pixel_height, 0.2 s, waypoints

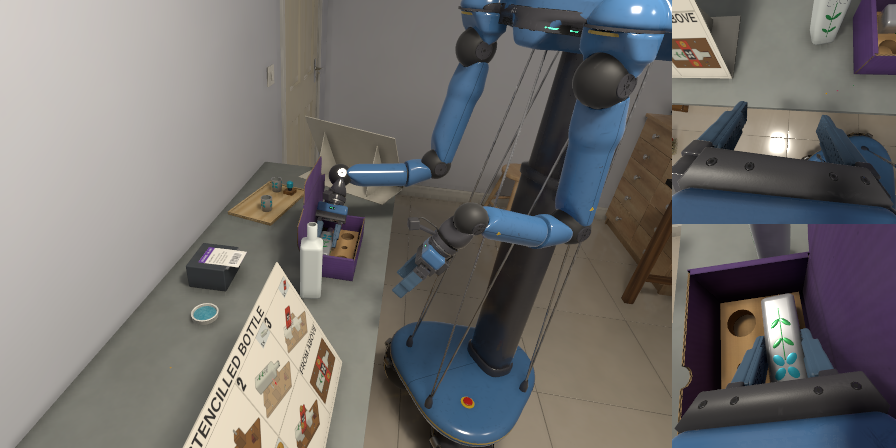R 3 721 1103, -17 76 -63, -98 -8 17, 45. L 193 632 807, -59 81 -1, 25 20 95, 94. Base. Camera 773, 3 51 86, 100 -5 0

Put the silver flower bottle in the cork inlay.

R324241053500500500515 L401280141 B500500500
